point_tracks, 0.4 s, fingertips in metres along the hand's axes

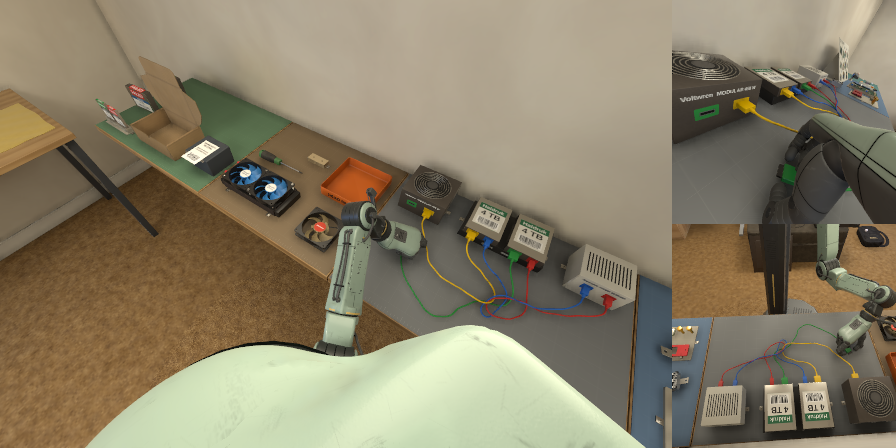R 206 66 875, 11 35 93, 96 19 -19, 24, tips 24 25 129, 23 83 131, 8 53 88, -14 48 79. Base. Head -42 54. Camera 743, 0 -59 -81
0: (405.0, 231.8, 0.764)
1: (393.4, 242.6, 0.879)
2: (407.4, 245.4, 0.871)
3 thumb: (0.024, 0.025, 0.129)
4 index: (0.023, 0.083, 0.131)
5 middle: (0.008, 0.053, 0.088)
6 ring: (-0.014, 0.048, 0.079)
base: (0.000, 0.000, 0.000)
head: (-0.726, 0.936)

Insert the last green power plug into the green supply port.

0: (405.7, 229.7, 0.750)
1: (394.3, 241.1, 0.866)
2: (407.9, 243.8, 0.858)
3 thumb: (0.023, 0.027, 0.129)
5 middle: (0.008, 0.053, 0.089)
